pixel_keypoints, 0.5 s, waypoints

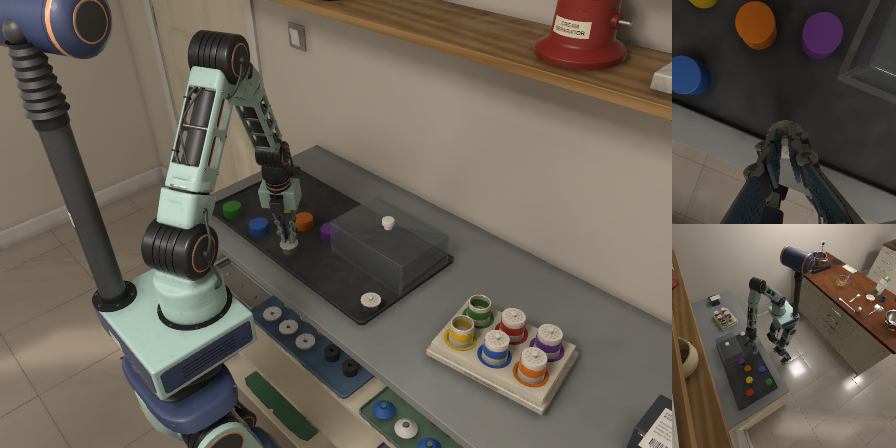R -130 30 1619, 8 71 70, 98 7 -18, 10. Base. Camera 1865, -5 -81 -59

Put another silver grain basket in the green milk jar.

R497455423499506427506510425 B500500500
